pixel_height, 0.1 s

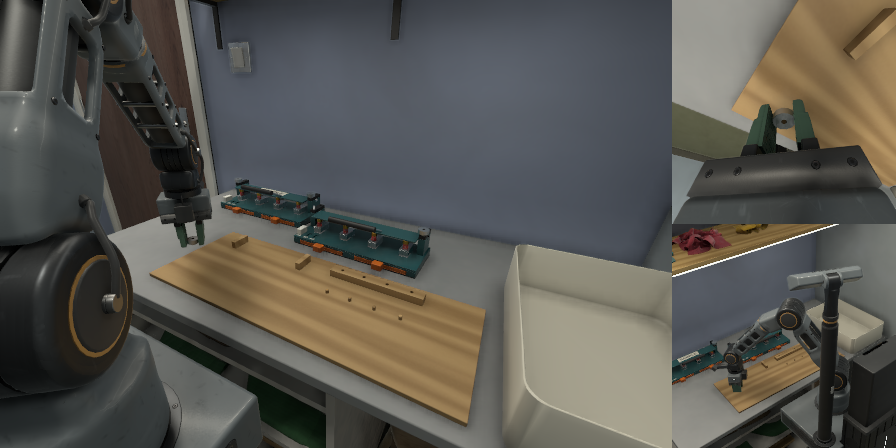R -315 308 599, 0 100 0, 94 0 33, 24. Base. Camera 377, 0 41 91, 100 -1 0

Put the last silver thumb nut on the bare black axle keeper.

R215224088500474500495 B500500500
